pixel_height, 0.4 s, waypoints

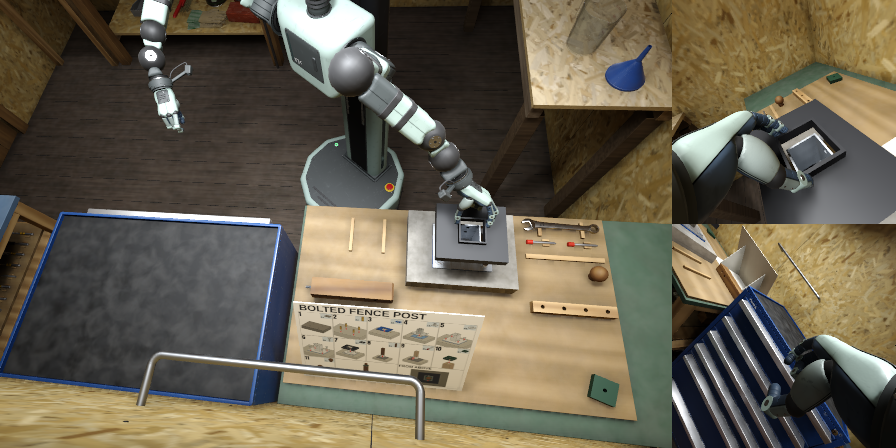R -544 908 710, 9 94 -33, 24 -34 -91, 20, tips 14 17 90, 14 62 92, 5 36 62, -8 34 56. L 267 929 383, -5 88 -47, -99 0 10, 62, tips 12 -2 105, 19 -77 106, 6 -77 105, -8 -36 46. Base. Camera 1136, -8 92 39, 100 9 0

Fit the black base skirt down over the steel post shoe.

R182127228500500500499t500500500i500500500m500500500r500500499 L471222196500500500485t502471497i499517500m499514498r500500500 B500500500
